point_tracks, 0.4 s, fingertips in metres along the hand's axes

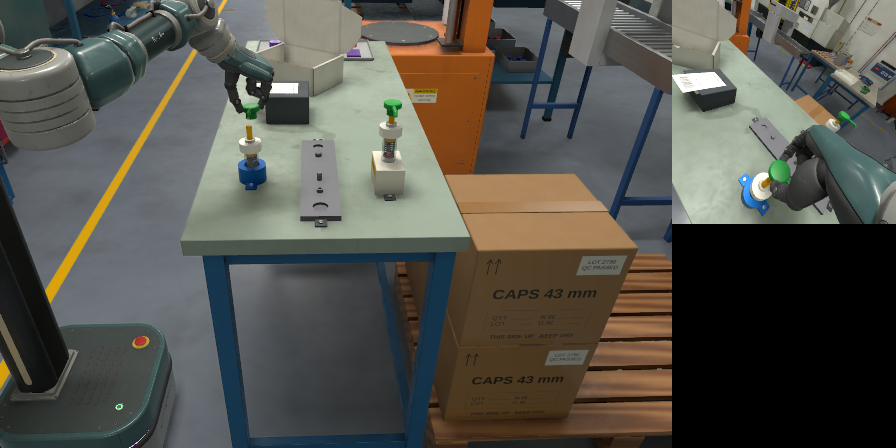R -166 -232 1029, -9 72 69, 90 -24 37, 15, tips 15 26 124, 16 68 125, 6 45 63, -10 42 56, -22 41 51. Base. Camera 554, 2 -83 -56
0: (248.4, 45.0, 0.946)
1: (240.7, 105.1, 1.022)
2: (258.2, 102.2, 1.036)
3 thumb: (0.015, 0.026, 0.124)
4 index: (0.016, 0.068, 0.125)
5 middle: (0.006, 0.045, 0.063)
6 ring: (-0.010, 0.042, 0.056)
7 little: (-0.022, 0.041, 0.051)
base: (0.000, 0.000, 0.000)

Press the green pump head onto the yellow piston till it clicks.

0: (245.9, 49.3, 0.951)
1: (241.8, 108.2, 1.030)
2: (251.6, 106.3, 1.038)
3 thumb: (0.017, 0.045, 0.119)
4 index: (0.018, 0.049, 0.120)
7 little: (-0.021, 0.040, 0.052)
